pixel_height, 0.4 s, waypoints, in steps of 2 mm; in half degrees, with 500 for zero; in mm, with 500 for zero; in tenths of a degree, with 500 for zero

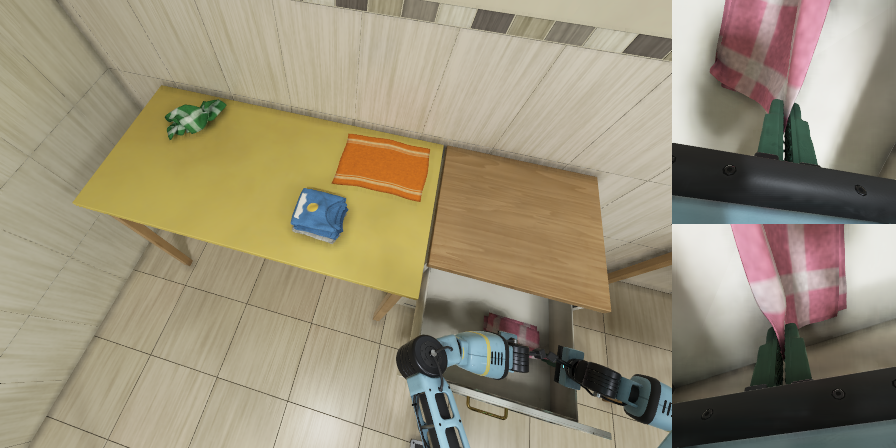R 708 1115 24, -2 96 28, 25 -27 93, 5. L 555 1113 59, 29 94 17, -21 24 -95, 4. Base. Camera 1787, 0 90 43, 100 1 0

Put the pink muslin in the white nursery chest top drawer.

R539364318488499503495 L493353319489501504496 B500500500
